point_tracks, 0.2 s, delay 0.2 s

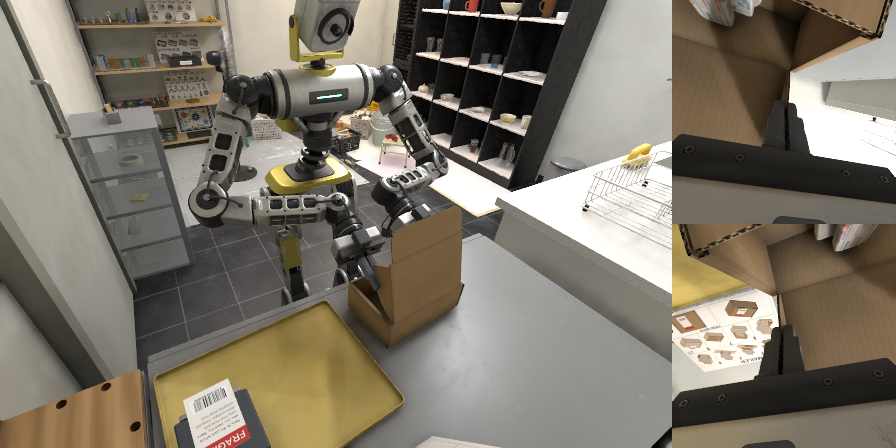R 90 126 724, 43 79 -44, 89 -27 38, 2. L 253 66 817, 59 73 -35, 75 -34 57, 2. Base. Camera 1451, 2 -82 -57
0: (351.9, 236.6, 0.776)
1: (372.7, 283.5, 0.720)
2: (381.3, 280.1, 0.728)
10: (406.6, 214.5, 0.858)
11: (442.0, 248.5, 0.823)
12: (436.7, 252.0, 0.810)
base: (0.000, 0.000, 0.000)

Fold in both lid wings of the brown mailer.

0: (344.2, 252.8, 0.831)
1: (367.0, 288.2, 0.747)
2: (374.6, 284.8, 0.754)
10: (396.9, 230.4, 0.912)
11: (435.2, 253.7, 0.849)
12: (430.5, 256.6, 0.838)
